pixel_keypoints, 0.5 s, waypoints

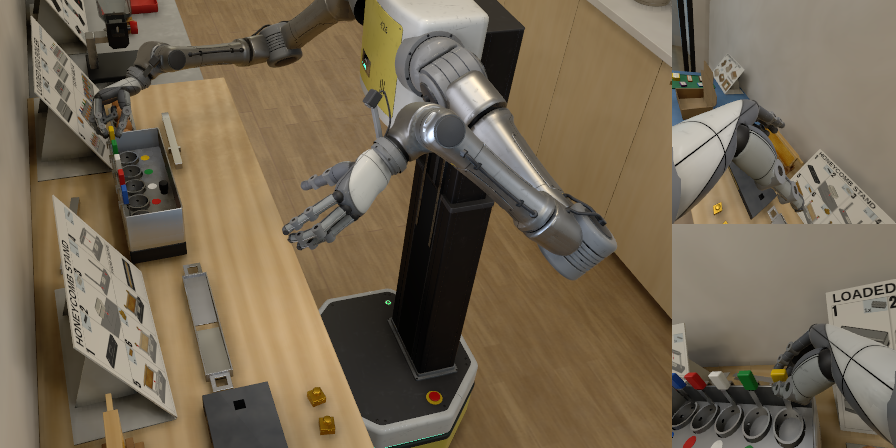R -552 -227 1888, 4 99 -16, -97 0 -25, 13, tips 16 35 135, 26 64 136, 7 64 135, -11 47 60. L -57 -29 1220, -85 31 43, 12 -67 73, 104, tips 9 10 133, 25 -112 135, 6 -113 135, -11 -113 131. Base. Camera 1267, 6 -76 -65

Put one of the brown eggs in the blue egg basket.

R275278497290349499261348495t497482500i500520500m500520500r500497510 L528434500469435500457511500 B500500500
